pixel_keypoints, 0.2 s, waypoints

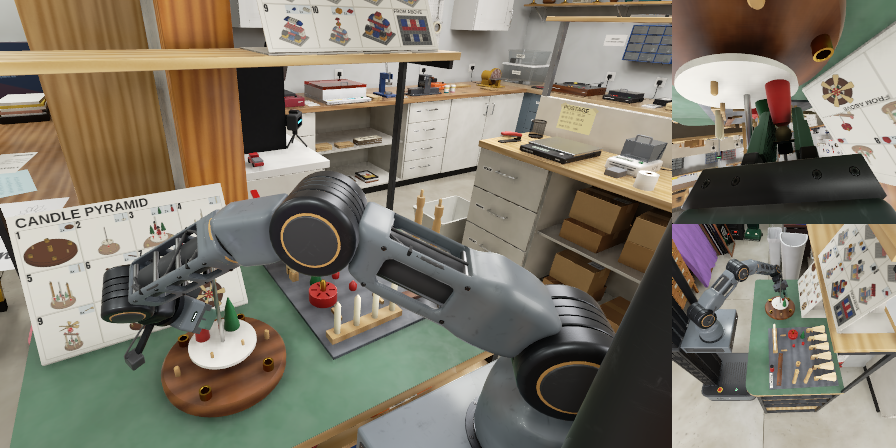R -256 177 740, 28 38 88, -89 -23 39, 22. Base. Camera 622, 2 -88 -47

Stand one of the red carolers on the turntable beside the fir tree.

R324617500378643497357629503 B500500500
